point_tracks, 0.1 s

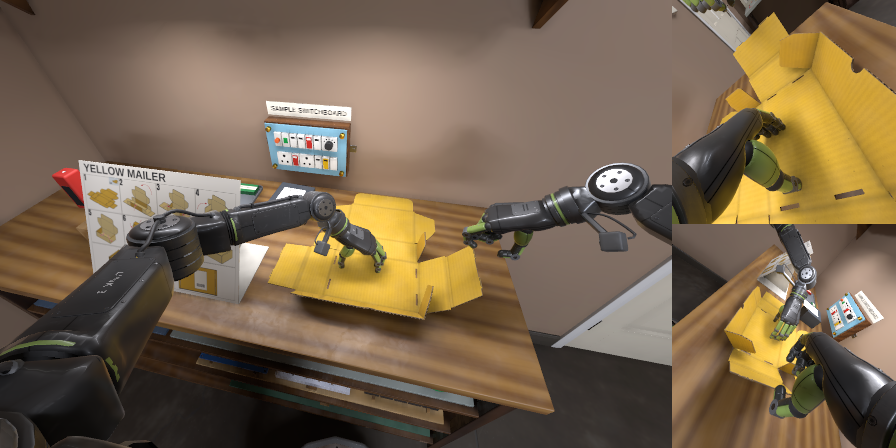R 312 59 551, -9 69 72, -93 -31 18, 25, tips 16 19 106, 16 75 108, 6 44 74, -10 40 66, -21 39 59. L 63 115 709, 1 72 70, -100 -4 5, 80, tips 12 0 124, 21 -96 126, 4 -94 124, -12 -97 122, -28 -97 106. Base. Head 12 43. Camera 588, 0 -73 -69
0: (517.3, 209.6, 0.465)
1: (494.8, 254.8, 0.547)
2: (472.7, 247.7, 0.555)
3: (0.016, 0.019, 0.106)
4: (0.016, 0.075, 0.108)
5: (0.006, 0.044, 0.074)
6: (-0.010, 0.040, 0.066)
7: (-0.021, 0.039, 0.059)
10: (361.2, 235.0, 0.625)
11: (339.9, 264.6, 0.711)
12: (377.0, 266.3, 0.707)
13: (0.012, 0.000, 0.124)
14: (0.021, -0.096, 0.126)
15: (0.004, -0.094, 0.124)
16: (-0.012, -0.097, 0.122)
17: (-0.028, -0.097, 0.106)
base: (0.000, 0.000, 0.000)
head: (0.202, 0.759)

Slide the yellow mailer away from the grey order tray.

0: (510.6, 215.9, 0.450)
1: (486.1, 259.8, 0.535)
2: (464.3, 249.7, 0.547)
3: (0.017, 0.020, 0.107)
4: (0.016, 0.074, 0.107)
7: (-0.021, 0.039, 0.060)
10: (359.3, 239.9, 0.635)
11: (337.6, 268.8, 0.719)
12: (375.2, 270.8, 0.715)
13: (0.015, 0.002, 0.124)
14: (0.021, -0.095, 0.125)
15: (0.004, -0.096, 0.125)
